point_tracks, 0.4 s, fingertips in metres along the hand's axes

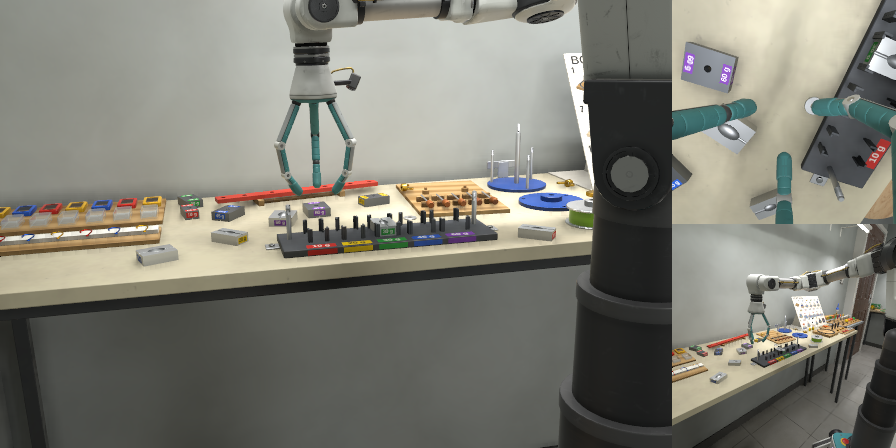R -32 -66 1228, 3 97 26, 3 26 -97, 58, tips 0 -35 200, 31 18 199, -30 18 200. Base. Camera 342, -3 -96 -27
0: (313.2, 114.2, 1.197)
1: (316.0, 180.2, 1.265)
2: (316.2, 189.5, 1.190)
3 thumb: (0.000, -0.035, 0.200)
4 index: (0.031, 0.018, 0.199)
5 middle: (-0.030, 0.018, 0.200)
base: (0.000, 0.000, 0.000)

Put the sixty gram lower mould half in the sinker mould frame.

0: (277.1, 116.4, 1.241)
1: (283.3, 179.7, 1.310)
2: (277.6, 189.0, 1.236)
4 index: (0.030, 0.018, 0.199)
